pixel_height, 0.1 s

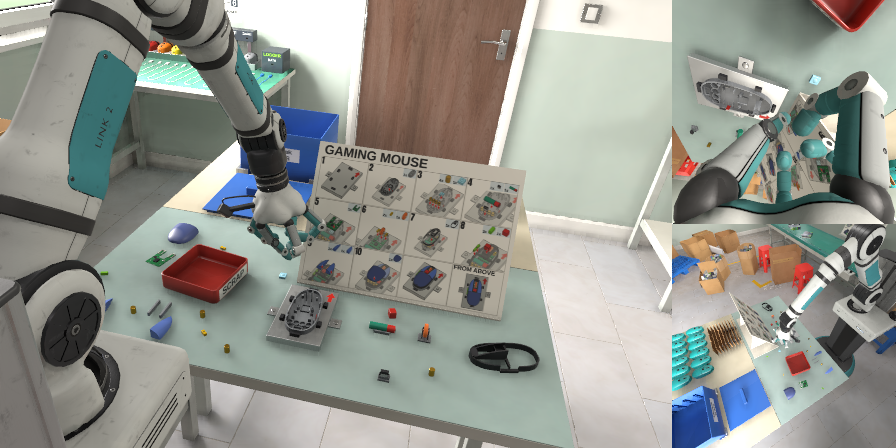R -56 564 855, 21 98 0, 70 -15 70, 20, tips 0 0 147, 25 -8 108, 16 22 109, -16 22 109, -26 -9 108. Base. Camera 659, 3 50 87, 100 -7 0

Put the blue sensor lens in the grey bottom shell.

R283247093501528492501t500500500i500500501m501500500r500500500l500500501 B500500500
